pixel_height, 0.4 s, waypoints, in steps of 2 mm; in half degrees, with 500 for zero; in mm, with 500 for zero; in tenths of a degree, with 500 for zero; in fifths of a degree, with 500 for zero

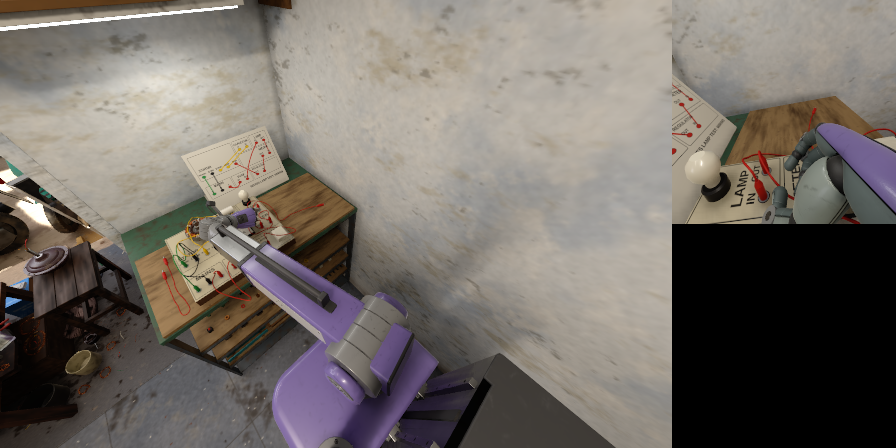R -386 720 674, -28 67 69, 93 0 38, 7, tips 18 29 104, 18 66 105, 6 36 87, -9 32 78, -18 32 71. Base. Head -42 50. Camera 1673, 0 76 65, 100 0 0

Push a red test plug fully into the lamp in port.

R247213477500500500499t499501500i500500500m500500500r500499499l500500500 B500500499
